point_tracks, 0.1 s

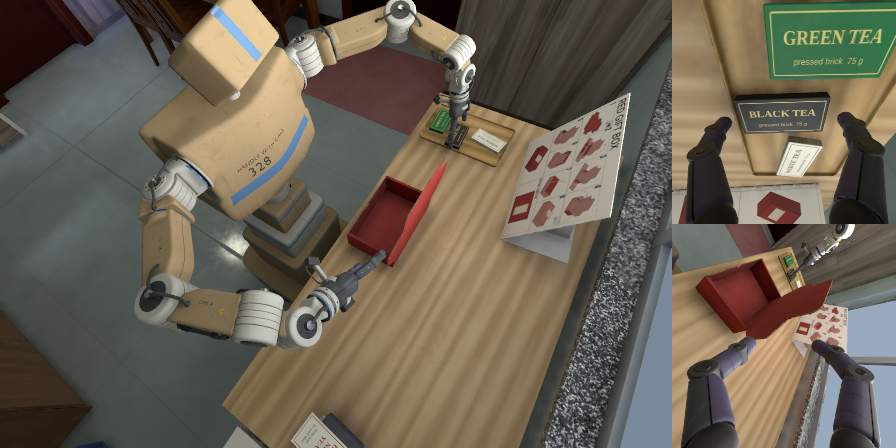R 71 83 712, 59 -40 70, 55 -44 -71, 66, tips 0 -41 146, 0 41 147. L 444 -339 1172, 28 52 81, 49 -80 35, 126, tips 0 72 146, 0 -71 147. Base. Camera 962, -10 -45 -89
0: (335.3, 290.4, 0.628)
1: (355.8, 267.3, 0.743)
2: (379.7, 253.4, 0.682)
3: (0.000, -0.041, 0.146)
4: (0.000, 0.041, 0.147)
10: (457.7, 103.0, 1.076)
11: (463.6, 116.5, 1.198)
12: (449.3, 144.4, 1.147)
13: (0.000, 0.072, 0.146)
14: (0.000, -0.071, 0.147)
base: (0.000, 0.000, 0.000)

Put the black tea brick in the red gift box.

0: (335.5, 290.4, 0.628)
1: (355.9, 267.3, 0.743)
2: (379.8, 253.5, 0.682)
3: (0.000, -0.042, 0.146)
10: (457.5, 103.7, 1.079)
11: (463.6, 117.0, 1.201)
12: (449.3, 144.9, 1.150)
13: (0.000, 0.072, 0.145)
14: (0.000, -0.070, 0.146)
